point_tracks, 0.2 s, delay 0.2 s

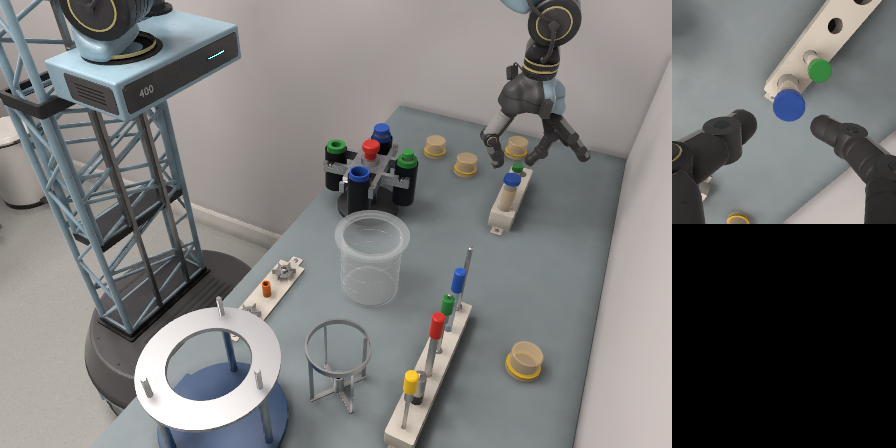R 359 -134 1045, -1 76 65, 99 -7 10, 45, tips 0 -35 176, 30 122 159, 0 33 178, -30 125 157. Base. Camera 746, 0 -76 -65
0: (529.7, 100.9, 0.967)
1: (499.0, 156.6, 1.042)
2: (530.3, 154.6, 1.048)
3: (0.000, -0.035, 0.176)
4: (0.030, 0.122, 0.159)
5: (0.000, 0.033, 0.178)
6: (-0.030, 0.125, 0.157)
base: (0.000, 0.000, 0.000)

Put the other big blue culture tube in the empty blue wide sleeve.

0: (531.2, 106.6, 0.973)
1: (500.8, 161.2, 1.050)
2: (532.6, 159.9, 1.053)
4: (0.030, 0.125, 0.157)
